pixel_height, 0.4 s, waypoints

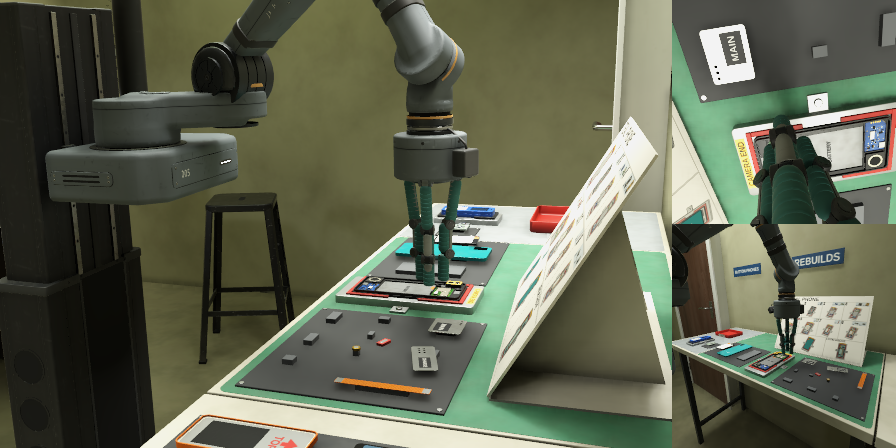R 127 303 1021, 1 100 0, -97 1 -23, 21. Base. Camera 358, -1 22 98, 100 3 0

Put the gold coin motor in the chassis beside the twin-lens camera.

R374300055500483501500 B500500500
